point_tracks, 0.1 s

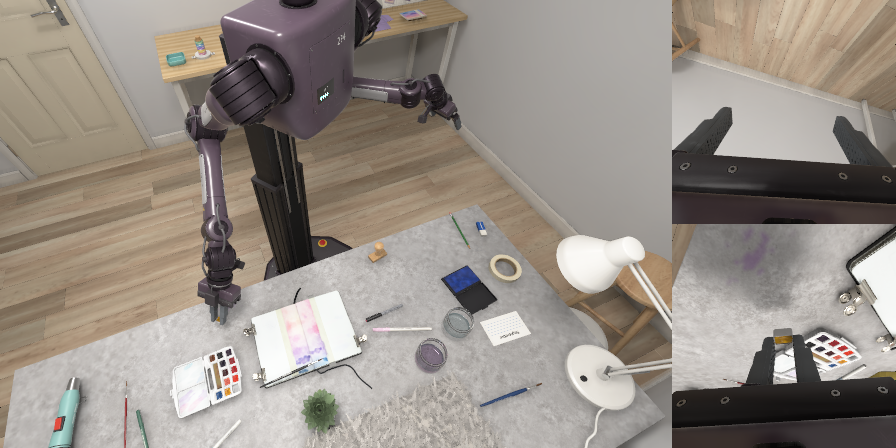R -344 277 1008, -16 90 40, 94 26 -22, 19. L 419 -399 1310, 48 25 84, -61 -60 52, 110. Base. Camera 1776, -1 -61 -79
0: (218.7, 283.4, 0.959)
1: (212.0, 315.3, 1.012)
2: (223.5, 319.6, 1.003)
10: (437.6, 101.2, 1.210)
11: (432.0, 111.1, 1.345)
12: (458.5, 126.0, 1.276)
base: (0.000, 0.000, 0.000)

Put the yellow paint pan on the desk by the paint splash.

0: (222.1, 285.7, 0.964)
1: (213.7, 315.5, 1.020)
2: (222.8, 321.0, 1.009)
10: (437.8, 101.3, 1.210)
11: (432.1, 111.1, 1.345)
12: (458.6, 126.1, 1.277)
